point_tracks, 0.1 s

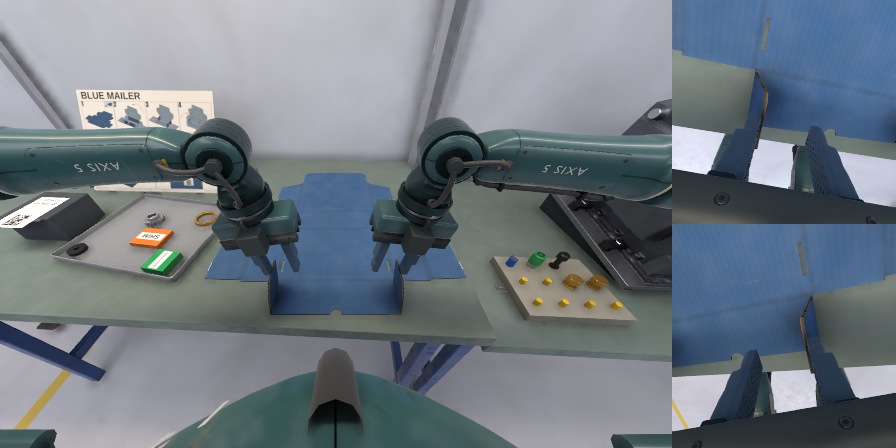R 96 71 393, -15 74 65, 99 11 10, 42. L -97 72 392, 16 74 65, 99 -13 -10, 42. Base. Head 0 41. Camera 406, 0 -75 -66
0: (416.4, 210.2, 0.315)
1: (372.5, 261.9, 0.390)
2: (406.5, 265.3, 0.397)
10: (251.7, 211.3, 0.313)
11: (296.6, 262.3, 0.389)
12: (262.8, 266.2, 0.395)
base: (0.000, 0.000, 0.000)
head: (-0.001, 0.720)

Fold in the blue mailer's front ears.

0: (406.3, 217.9, 0.326)
1: (362.5, 265.6, 0.398)
2: (391.6, 270.0, 0.407)
10: (262.5, 219.5, 0.323)
11: (307.2, 266.5, 0.396)
12: (278.3, 271.3, 0.405)
head: (-0.003, 0.720)
